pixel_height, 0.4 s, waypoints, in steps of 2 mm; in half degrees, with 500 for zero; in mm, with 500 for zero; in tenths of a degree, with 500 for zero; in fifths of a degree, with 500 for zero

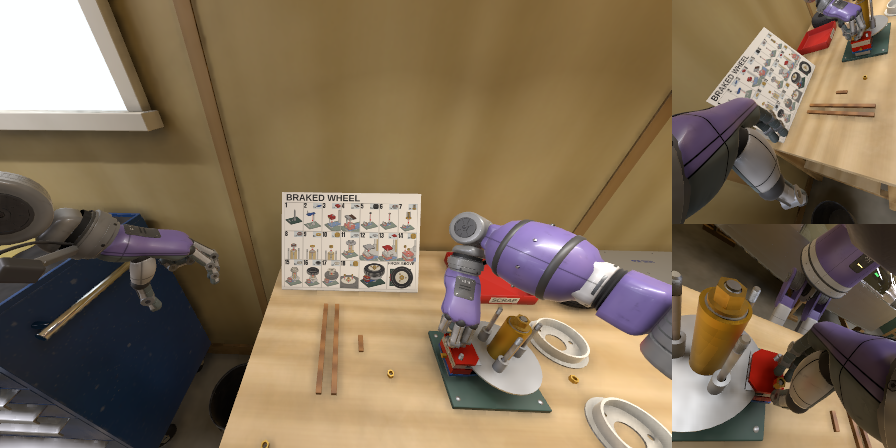R 253 456 278, -1 100 0, -38 0 -93, 18, tips 15 31 124, 24 63 126, 6 63 125, -10 41 66. L -263 306 268, 0 100 0, -73 0 -69, 75, tips 15 -2 125, 24 -92 126, 7 -92 126, -10 -40 66. Base. Head 1 33. Camera 1373, 0 54 84, 100 0 0

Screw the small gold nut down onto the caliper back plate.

R453332458500501500493t500503500i500495499m500495500r500499500 L184287534500500500499i500500500m500500500r500500499 B500500500 E501499
